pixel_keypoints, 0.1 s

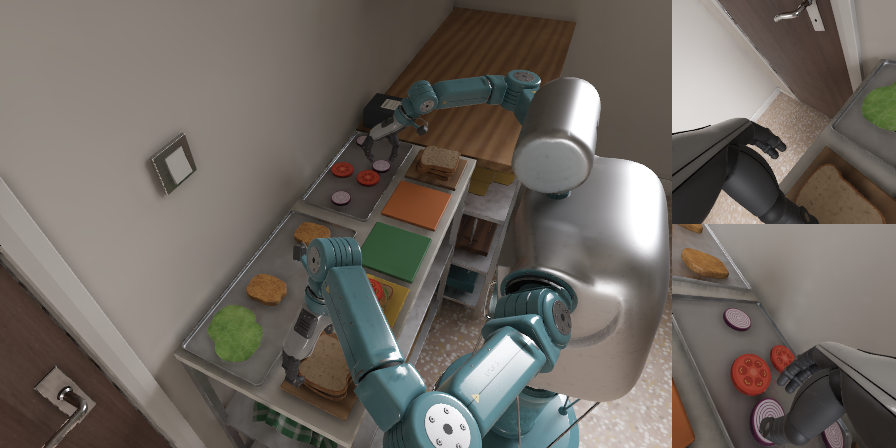R 139 -204 1322, 4 70 71, -99 -4 9, 45, tips 15 17 124, 21 76 125, 4 77 125. L -44 233 791, 16 56 81, 57 -72 39, 86, tips 15 4 124, 22 -97 125, 4 -97 125. Base. Camera 864, -4 -70 -71

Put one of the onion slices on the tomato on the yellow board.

R546349501556400500532399501t500497500i500503500m500502500 L460652500491655499459724501t500499500i500500500m500500500
